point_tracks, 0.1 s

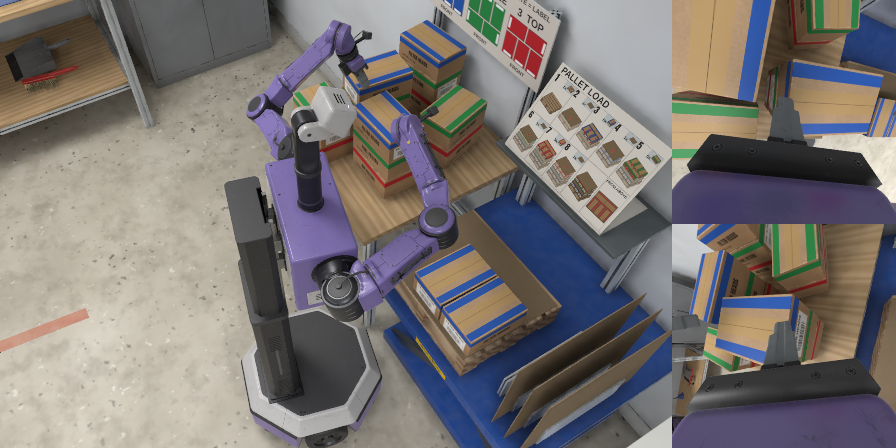R 236 -295 1931, 19 -16 97, 74 68 -3, 0. L 96 -467 2058, 43 55 71, 46 55 -70, 0. Base. Camera 1705, -2 -60 -80
0: (408.0, 128.8, 1.815)
1: (408.4, 126.2, 1.932)
2: (413.2, 130.5, 1.931)
10: (349.1, 55.5, 1.972)
11: (365.5, 83.7, 2.051)
12: (362.5, 81.3, 2.065)
base: (0.000, 0.000, 0.000)

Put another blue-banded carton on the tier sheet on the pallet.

0: (408.2, 130.1, 1.819)
1: (408.6, 127.4, 1.936)
2: (413.3, 131.7, 1.935)
10: (349.4, 56.8, 1.976)
11: (365.8, 84.9, 2.055)
12: (362.7, 82.5, 2.069)
